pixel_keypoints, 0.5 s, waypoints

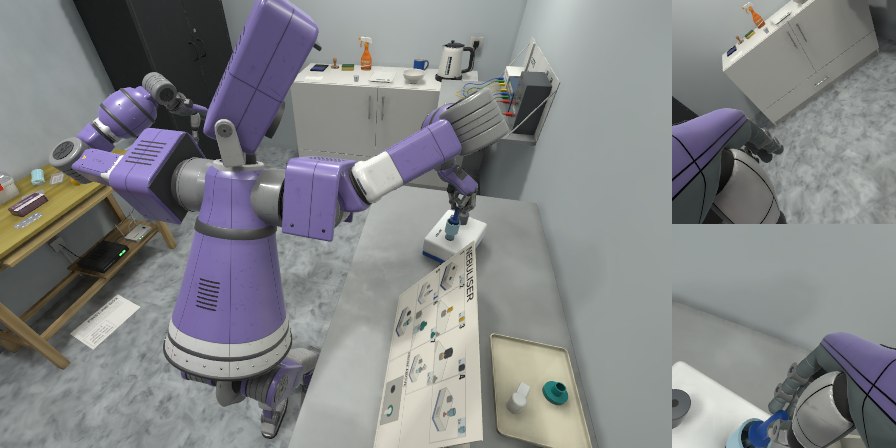R 353 -49 965, 4 75 66, 78 39 -50, 5, tips 15 37 124, 23 57 125, 6 58 125, -10 43 56. L -449 -302 1144, 4 75 66, -29 64 -71, 96, tips 15 12 123, 21 -106 124, 4 -106 125, -13 -107 122. Base. Camera 814, -4 -75 -66

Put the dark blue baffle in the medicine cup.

R625423508616474504621477508t501513495i499492497m500494497r500500500 L359316499 B500500500
